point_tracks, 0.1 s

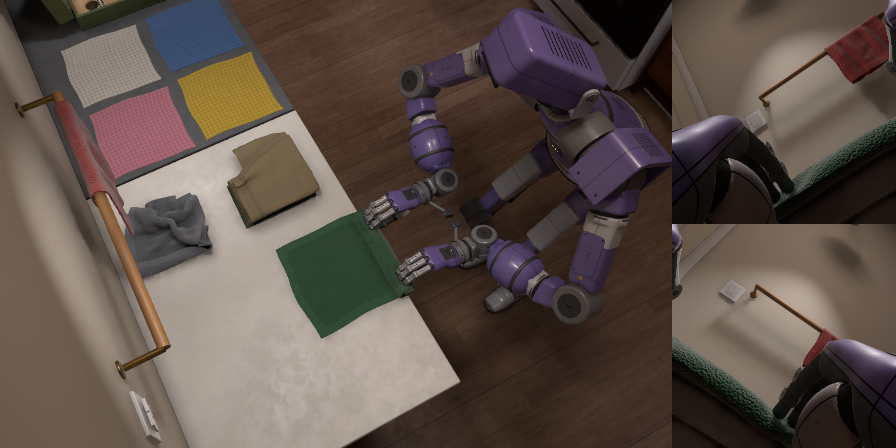R 107 3 1787, -73 61 30, -48 -15 -87, 28, tips 15 26 125, 21 68 126, 4 69 126, -12 69 122. L 179 128 1726, -77 56 32, 48 15 87, 29, tips 15 -26 125, 21 -70 125, 4 -70 126, -13 -70 121. Base. Camera 2415, 0 -44 -90
0: (409.5, 196.3, 1.751)
1: (378.7, 225.5, 1.808)
2: (371.2, 222.9, 1.766)
3: (0.015, 0.026, 0.125)
4: (0.021, 0.068, 0.126)
5: (0.004, 0.069, 0.126)
6: (-0.012, 0.069, 0.122)
10: (442.2, 247.2, 1.688)
11: (407.9, 273.3, 1.748)
12: (400.5, 271.7, 1.705)
13: (0.015, -0.026, 0.125)
14: (0.021, -0.070, 0.125)
15: (0.004, -0.070, 0.126)
16: (-0.013, -0.070, 0.121)
base: (0.000, 0.000, 0.000)

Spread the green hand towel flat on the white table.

0: (409.0, 196.0, 1.749)
1: (377.5, 225.0, 1.801)
2: (371.5, 222.9, 1.769)
3: (0.015, 0.031, 0.125)
4: (0.021, 0.061, 0.126)
5: (0.004, 0.064, 0.126)
6: (-0.012, 0.063, 0.122)
10: (441.7, 246.9, 1.686)
11: (406.7, 273.0, 1.742)
12: (400.7, 271.7, 1.707)
13: (0.015, -0.031, 0.125)
14: (0.021, -0.065, 0.126)
15: (0.004, -0.064, 0.126)
16: (-0.013, -0.065, 0.121)
